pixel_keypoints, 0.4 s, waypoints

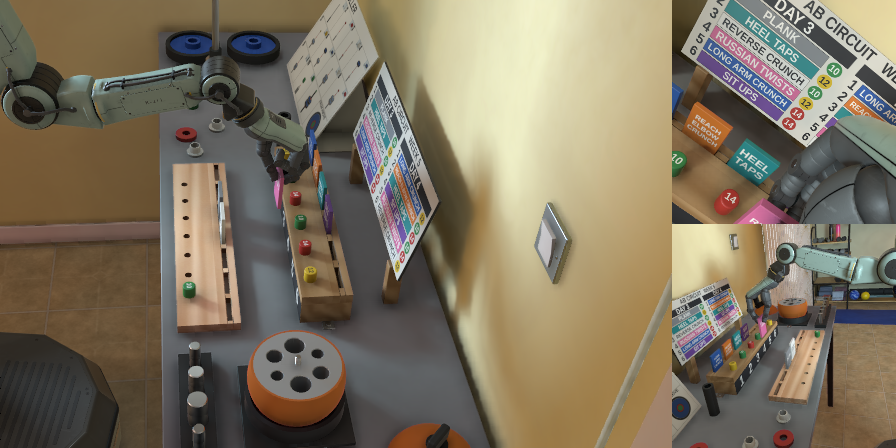R -114 -103 1806, -9 77 63, 98 -3 18, 3, tips 19 46 148, 30 67 150, 8 68 149, -14 51 67. Base. Camera 1254, 8 -77 -63

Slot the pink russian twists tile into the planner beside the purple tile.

R481397457473471459481471458t502518493i498491497m499492496r500500500 B500500500
